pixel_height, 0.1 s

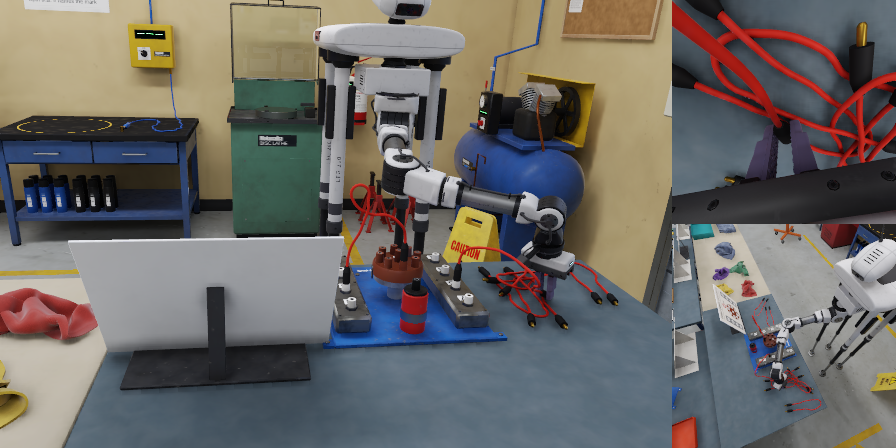R 536 582 1195, 17 97 18, -70 0 71, 16. Base. Camera 605, 1 33 94, 100 -4 0

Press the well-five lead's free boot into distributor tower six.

R540281053494496505485 B500500500
